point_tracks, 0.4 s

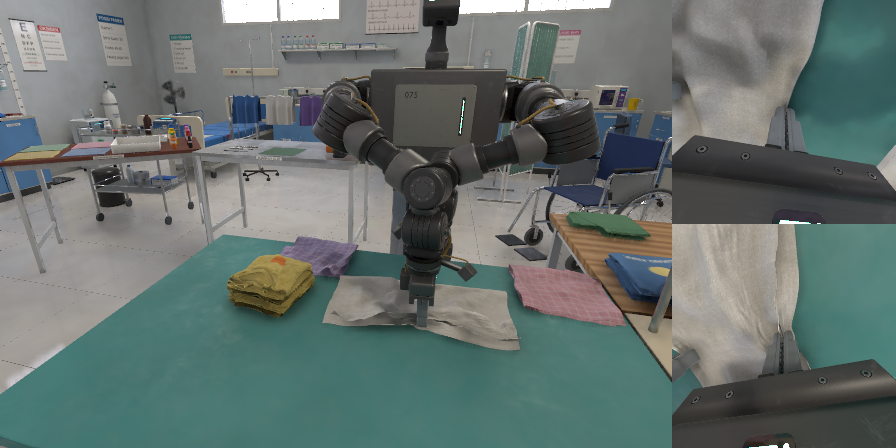R 182 201 789, 6 92 38, -27 39 -88, 2. L 223 149 919, -5 94 34, 27 -32 91, 2. Base. Camera 1277, 0 -93 -37
0: (422.6, 268.5, 0.743)
1: (421.5, 315.1, 0.799)
2: (420.8, 321.6, 0.779)
10: (432.6, 238.5, 0.878)
11: (426.0, 281.6, 0.929)
12: (425.5, 285.7, 0.909)
base: (0.000, 0.000, 0.000)

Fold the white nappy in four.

0: (421.9, 254.4, 0.727)
1: (422.8, 301.7, 0.785)
2: (422.1, 308.4, 0.766)
10: (436.0, 225.1, 0.867)
11: (427.5, 270.1, 0.915)
12: (427.2, 273.5, 0.896)
